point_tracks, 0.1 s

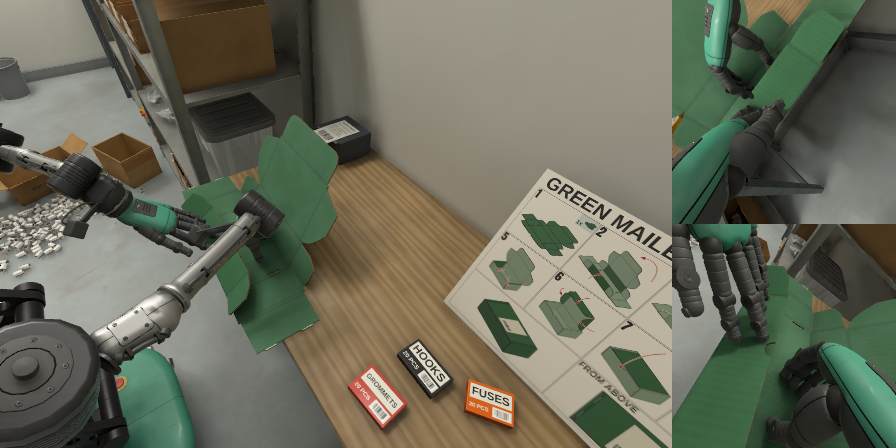R -177 55 750, -1 70 71, -39 -66 64, 42, tips 13 21 124, 20 82 125, 4 74 125, -13 77 122, -28 79 109. L -363 62 733, -13 70 70, -97 5 -23, 32, tips 56 -104 74, 27 -141 100, 3 -161 92, -18 -145 98, -40 -123 85. Base. Camera 1394, 1 -70 -72
0: (243.6, 207.9, 0.665)
1: (257.2, 258.4, 0.730)
2: (250.4, 238.2, 0.770)
3: (0.013, 0.021, 0.124)
4: (0.020, 0.082, 0.125)
5: (0.004, 0.074, 0.125)
6: (-0.013, 0.077, 0.122)
7: (-0.028, 0.079, 0.109)
10: (151.0, 211.1, 0.649)
11: (151.3, 252.7, 0.727)
12: (177.9, 251.1, 0.739)
13: (0.056, -0.104, 0.074)
14: (0.027, -0.141, 0.100)
15: (0.003, -0.161, 0.092)
16: (-0.018, -0.145, 0.098)
17: (-0.040, -0.123, 0.085)
base: (0.000, 0.000, 0.000)

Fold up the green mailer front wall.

0: (245.9, 213.5, 0.676)
1: (257.5, 260.3, 0.746)
2: (252.9, 247.2, 0.773)
3: (0.016, 0.035, 0.122)
4: (0.021, 0.072, 0.125)
5: (0.004, 0.071, 0.124)
6: (-0.013, 0.076, 0.121)
7: (-0.027, 0.079, 0.109)
10: (162.3, 213.5, 0.665)
11: (159.7, 253.9, 0.740)
12: (177.8, 253.6, 0.751)
14: (0.027, -0.144, 0.096)
15: (0.003, -0.148, 0.107)
16: (-0.017, -0.145, 0.098)
